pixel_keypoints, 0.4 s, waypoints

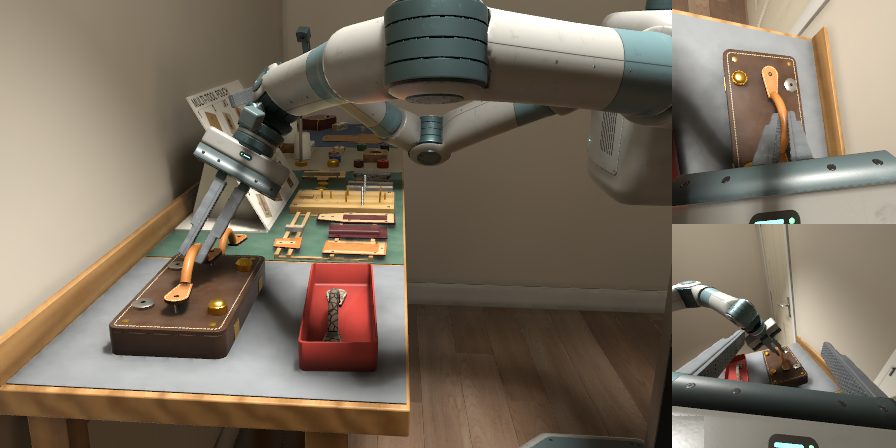R -122 -237 1181, -35 34 -87, -90 14 41, 128. L -200 39 931, -48 88 -7, -87 -48 -8, 13. Base. Camera 398, 0 -96 -29

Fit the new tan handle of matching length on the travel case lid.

R458286500 L399448506353552506366563505 B500500500
